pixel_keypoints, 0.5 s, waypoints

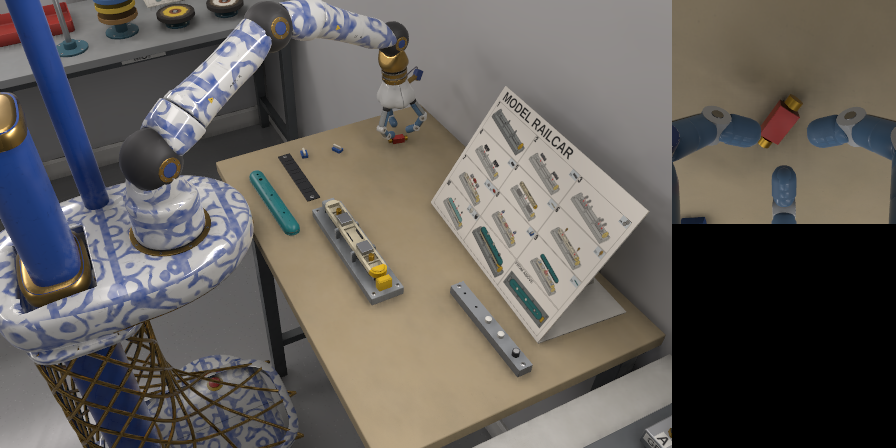R 155 -230 1612, 12 73 68, 33 61 -72, 36, tips 0 -26 133, 22 13 133, -22 13 133. Base. Camera 950, -3 -74 -67

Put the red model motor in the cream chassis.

R562302503558355504565376501t500500500i500499500m500500500 B500500500
